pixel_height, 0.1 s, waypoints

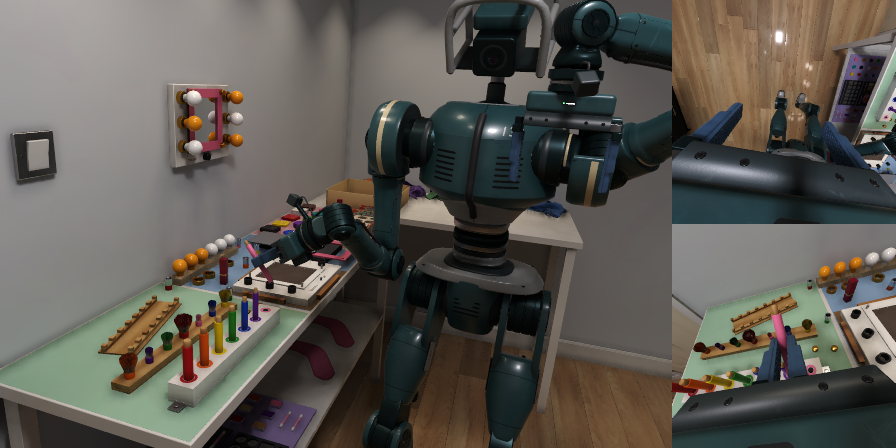R -147 385 1029, -81 53 25, 31 3 95, 10. L 329 119 716, 0 100 0, -88 0 48, 110. Base. Camera 556, 1 27 96, 100 -5 0

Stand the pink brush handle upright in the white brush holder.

R278262164499513494490 L556177438 B501500500
